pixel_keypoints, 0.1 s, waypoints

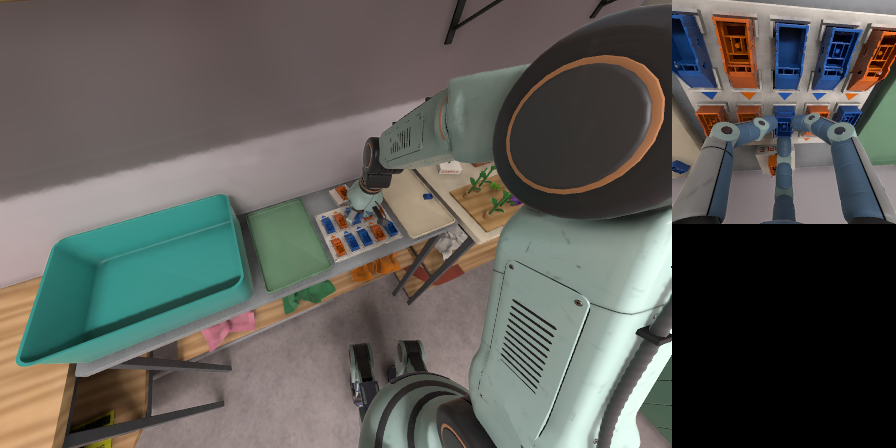R 61 -30 684, -16 44 88, -98 -15 -10, 19, tips 0 -17 146, 16 9 146, -15 8 146. Camera 592, 0 -56 -83

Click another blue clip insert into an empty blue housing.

R522445516522485502513484509t500503498i495497498m504497498
